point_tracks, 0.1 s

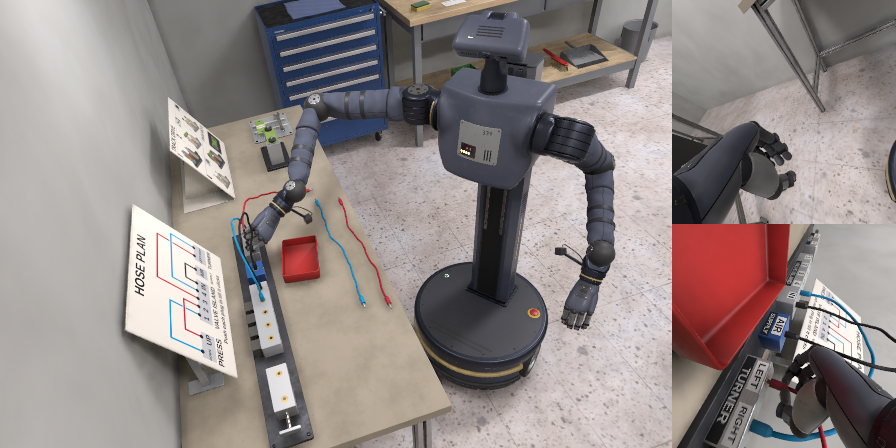R -278 61 1528, -80 44 42, -4 65 -75, 0, tips 15 37 106, 18 57 109, 7 45 62, -10 42 56, -22 42 51. L 700 284 1483, 13 74 66, 61 -58 53, 15, tips 15 -32 124, 21 -62 125, 4 -62 126, -12 -63 122, -28 -65 109. Base. Camera 1936, -13 -74 -66
0: (274.1, 225.8, 1.478)
1: (245.7, 240.5, 1.536)
2: (244.6, 244.9, 1.521)
3: (0.015, 0.037, 0.106)
4: (0.018, 0.057, 0.109)
5: (0.007, 0.045, 0.062)
6: (-0.010, 0.042, 0.056)
7: (-0.022, 0.042, 0.051)
10: (576.1, 291.5, 1.404)
11: (570.6, 313.7, 1.492)
12: (566.4, 321.6, 1.474)
13: (0.015, -0.032, 0.124)
14: (0.021, -0.062, 0.125)
15: (0.004, -0.062, 0.126)
16: (-0.012, -0.063, 0.122)
17: (-0.028, -0.065, 0.109)
base: (0.000, 0.000, 0.000)

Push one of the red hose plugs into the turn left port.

0: (275.3, 229.5, 1.494)
1: (247.6, 244.0, 1.553)
2: (246.5, 248.5, 1.538)
3: (0.021, 0.060, 0.090)
4: (0.024, 0.033, 0.090)
5: (0.007, 0.044, 0.063)
10: (575.3, 291.6, 1.404)
11: (570.0, 313.7, 1.492)
12: (565.7, 321.7, 1.474)
13: (0.015, -0.031, 0.125)
16: (-0.013, -0.063, 0.122)
